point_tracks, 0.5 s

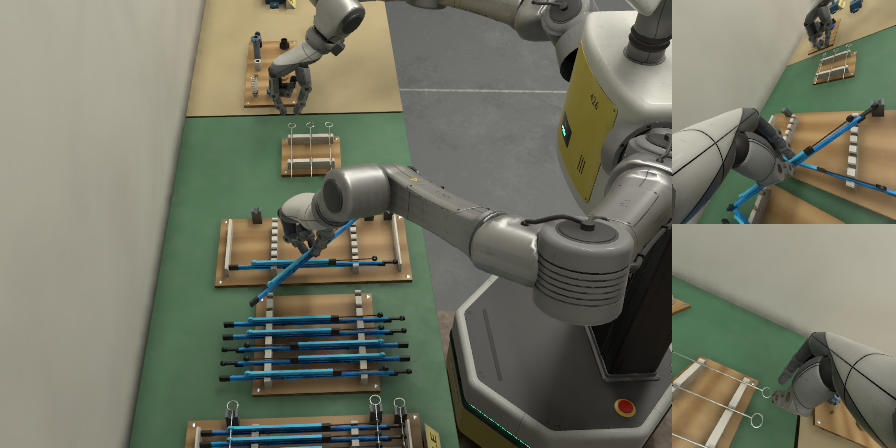R -98 -247 1583, -1 84 55, -100 -2 2, 4, tips 16 36 134, 17 65 136, 7 47 80, -11 43 72. L -42 39 1259, 0 71 71, 73 48 -48, 1, tips 17 -42 134, 26 -59 135, 6 -59 134, -11 -47 60. Base. Camera 1002, 0 -70 -71
0: (287.3, 53.7, 1.517)
1: (294.6, 107.7, 1.583)
2: (283.4, 107.5, 1.583)
3: (0.016, 0.036, 0.134)
4: (0.017, 0.065, 0.136)
5: (0.007, 0.047, 0.080)
6: (-0.011, 0.043, 0.072)
10: (308.4, 194.2, 1.174)
11: (314.7, 249.0, 1.254)
12: (306.1, 243.0, 1.264)
13: (0.017, -0.042, 0.134)
14: (0.026, -0.059, 0.135)
15: (0.006, -0.059, 0.134)
16: (-0.011, -0.047, 0.060)
base: (0.000, 0.000, 0.000)

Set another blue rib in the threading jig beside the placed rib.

0: (287.3, 53.7, 1.517)
1: (294.5, 107.7, 1.583)
2: (283.5, 107.5, 1.583)
3: (0.016, 0.037, 0.134)
4: (0.016, 0.065, 0.136)
6: (-0.010, 0.044, 0.071)
10: (306.4, 186.5, 1.197)
11: (309.1, 241.7, 1.276)
12: (307.8, 233.4, 1.290)
13: (0.018, -0.053, 0.131)
14: (0.024, -0.052, 0.133)
15: (0.006, -0.055, 0.132)
16: (-0.011, -0.046, 0.060)
